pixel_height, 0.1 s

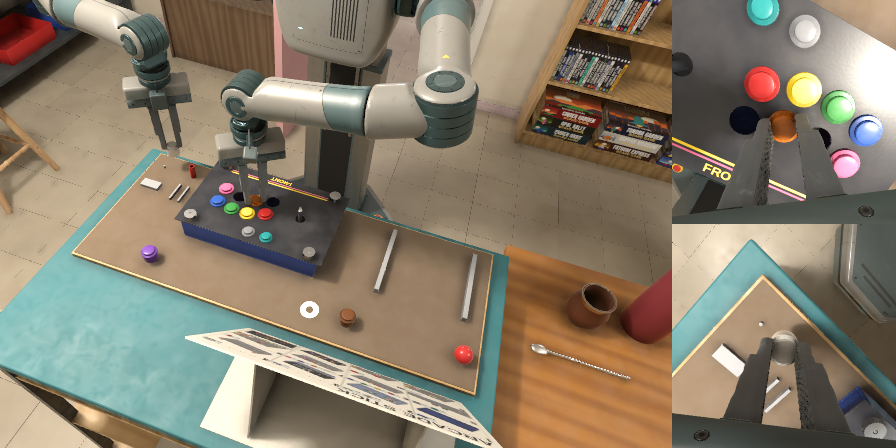R -331 727 824, 0 100 0, 95 0 30, 23. L -119 739 677, 0 100 -1, -96 0 -29, 23. Base. Camera 825, 6 77 63, 100 -8 0

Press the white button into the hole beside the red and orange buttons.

R170140099500500500477 L254194090500500500477 B500500500
